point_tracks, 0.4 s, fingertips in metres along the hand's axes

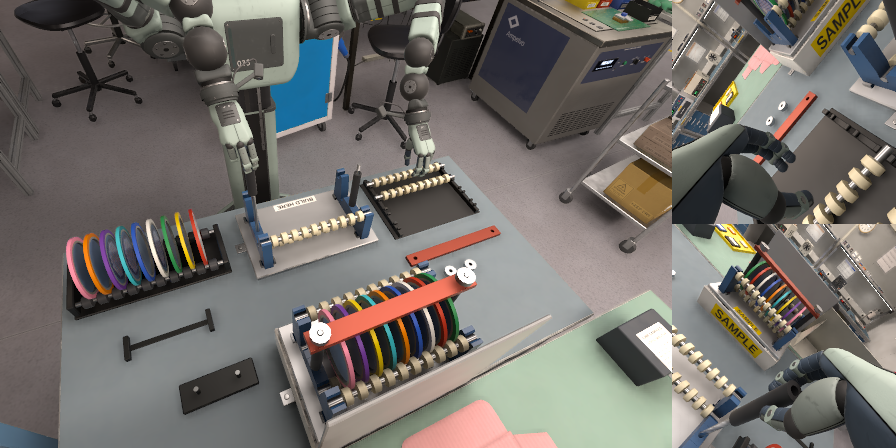R -170 -119 683, 0 64 77, 40 71 -58, 13, tips 13 27 105, 20 52 105, 6 52 105, -9 36 46. L 202 -150 940, -9 63 77, -41 -73 55, 31, tips 13 -17 104, 20 -61 105, 5 -61 105, -8 -34 55. Base. Camera 734, 9 -63 -77
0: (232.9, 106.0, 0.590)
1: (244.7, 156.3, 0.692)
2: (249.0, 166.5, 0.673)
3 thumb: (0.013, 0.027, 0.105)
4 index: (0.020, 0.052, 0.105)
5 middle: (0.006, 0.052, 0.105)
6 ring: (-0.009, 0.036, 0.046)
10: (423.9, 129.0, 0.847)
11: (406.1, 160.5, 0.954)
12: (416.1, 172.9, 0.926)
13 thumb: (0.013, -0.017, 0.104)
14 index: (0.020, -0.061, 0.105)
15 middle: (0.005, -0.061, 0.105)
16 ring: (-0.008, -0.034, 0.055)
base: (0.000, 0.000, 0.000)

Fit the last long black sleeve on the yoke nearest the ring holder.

0: (234.8, 118.2, 0.609)
1: (246.8, 167.4, 0.707)
2: (249.5, 173.7, 0.696)
3 thumb: (0.014, 0.036, 0.102)
4 index: (0.019, 0.047, 0.104)
5 middle: (0.005, 0.047, 0.104)
6 ring: (-0.009, 0.036, 0.047)
10: (423.9, 129.1, 0.847)
11: (406.1, 160.5, 0.954)
12: (416.1, 173.0, 0.926)
15 middle: (0.005, -0.062, 0.105)
